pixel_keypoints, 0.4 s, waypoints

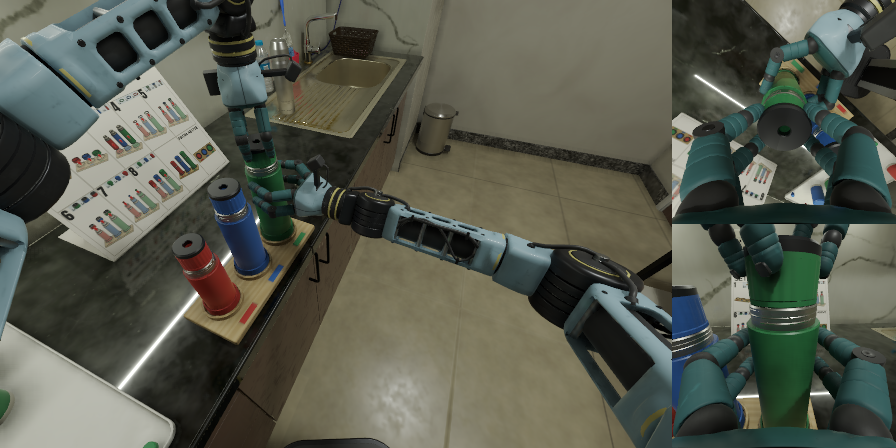R -136 -83 546, -91 -30 28, 41 -67 62, 60, tips 19 -38 131, 19 38 131, -19 38 131, -19 -38 131. L -141 -142 485, 0 68 74, 28 71 -65, 38, tips 21 27 130, 19 -28 131, -19 -26 130, -19 28 131. Base. Camera 1367, 0 -68 -74

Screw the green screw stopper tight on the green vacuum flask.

R485460503422452508440423492t500525495i500462488m500462488r500537489 L401258480420386479418358488t500502500i500498500m500498500r500502500 B500500500
